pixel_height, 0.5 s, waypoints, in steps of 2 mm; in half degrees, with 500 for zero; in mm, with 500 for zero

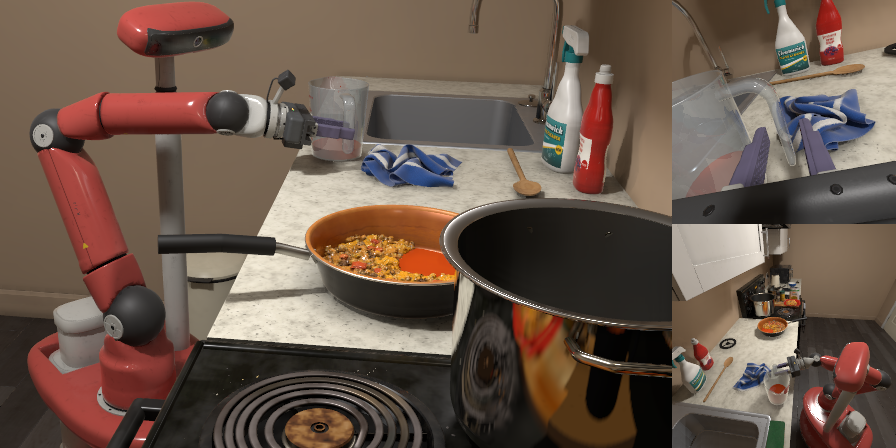R 28 373 1433, 96 17 23, 22 5 -97, 33. Camera 1360, 1 37 93, 100 -3 0

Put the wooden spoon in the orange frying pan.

R333139495496495506511
